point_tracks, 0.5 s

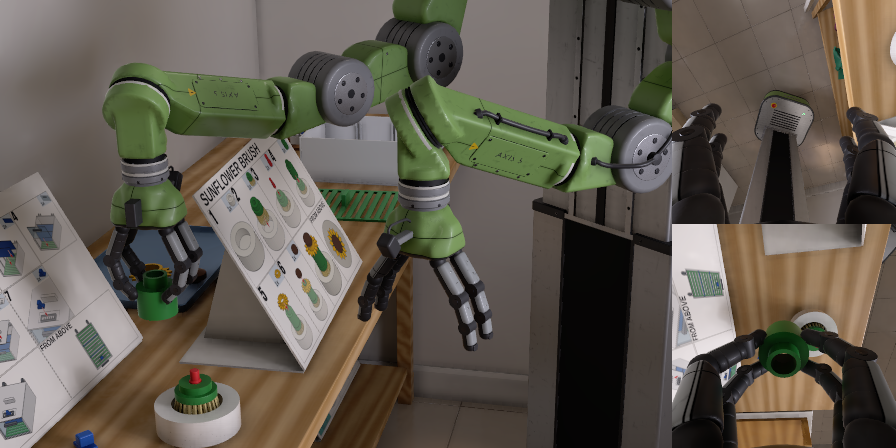R -237 83 1478, 3 94 35, 96 7 -27, 34, tips 19 -25 145, 18 25 146, -18 24 145, -18 -25 145. L 106 116 1351, 3 94 34, -81 -18 56, 126, tips 18 74 147, 18 -74 147, -18 -74 147, -18 74 147. Base. Camera 757, -3 -94 -34
0: (147.1, 200.0, 1.436)
1: (136.4, 284.3, 1.485)
2: (173.8, 287.6, 1.470)
3: (0.019, -0.025, 0.145)
4: (0.018, 0.025, 0.146)
5: (-0.018, 0.024, 0.145)
6: (-0.018, -0.025, 0.145)
10: (422.9, 225.5, 1.310)
11: (372.8, 305.3, 1.392)
12: (476.1, 333.2, 1.310)
13: (0.018, 0.074, 0.147)
14: (0.018, -0.074, 0.147)
15: (-0.018, -0.074, 0.147)
16: (-0.018, 0.074, 0.147)
base: (0.000, 0.000, 0.000)

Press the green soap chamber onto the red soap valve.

0: (184.3, 250.2, 1.402)
1: (177.6, 335.6, 1.448)
2: (205.4, 338.3, 1.438)
3: (0.018, 0.002, 0.134)
4: (0.021, -0.015, 0.125)
5: (-0.015, -0.014, 0.125)
6: (-0.015, 0.014, 0.125)
10: (422.7, 226.0, 1.309)
11: (372.6, 305.8, 1.392)
12: (476.0, 333.6, 1.310)
